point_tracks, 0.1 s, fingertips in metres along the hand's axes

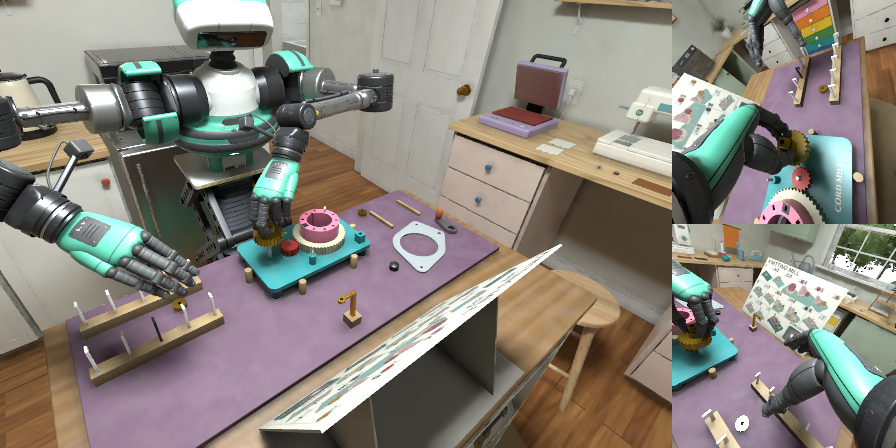R -269 68 549, 32 57 75, 88 11 -46, 96, tips 15 -12 123, 21 104 125, 4 106 126, -13 106 122, -27 101 104. L -138 1 715, -8 82 56, 28 -52 80, 17, tips 15 -32 124, 23 -64 126, 6 -63 125, -10 -43 56, -22 -42 51. Base. Camera 558, 4 -82 -57
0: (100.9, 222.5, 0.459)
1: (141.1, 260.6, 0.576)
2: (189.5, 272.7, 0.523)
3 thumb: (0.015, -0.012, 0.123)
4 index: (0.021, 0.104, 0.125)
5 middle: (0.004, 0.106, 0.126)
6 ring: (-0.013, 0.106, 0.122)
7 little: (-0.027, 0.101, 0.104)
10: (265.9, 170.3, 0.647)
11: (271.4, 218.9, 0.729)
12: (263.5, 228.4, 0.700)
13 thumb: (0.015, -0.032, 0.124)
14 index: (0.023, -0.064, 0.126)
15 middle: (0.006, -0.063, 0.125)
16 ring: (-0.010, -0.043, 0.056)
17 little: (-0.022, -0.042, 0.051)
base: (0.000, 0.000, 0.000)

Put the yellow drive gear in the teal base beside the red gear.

0: (100.8, 222.5, 0.459)
1: (141.0, 260.5, 0.576)
2: (189.4, 272.7, 0.523)
3 thumb: (0.015, -0.012, 0.124)
4 index: (0.021, 0.105, 0.125)
5 middle: (0.004, 0.105, 0.126)
7 little: (-0.028, 0.104, 0.102)
10: (266.3, 171.2, 0.648)
11: (269.7, 221.4, 0.725)
12: (265.0, 227.0, 0.707)
13 thumb: (0.017, -0.051, 0.118)
14 index: (0.022, -0.053, 0.121)
15 middle: (0.006, -0.055, 0.121)
17 little: (-0.021, -0.042, 0.051)
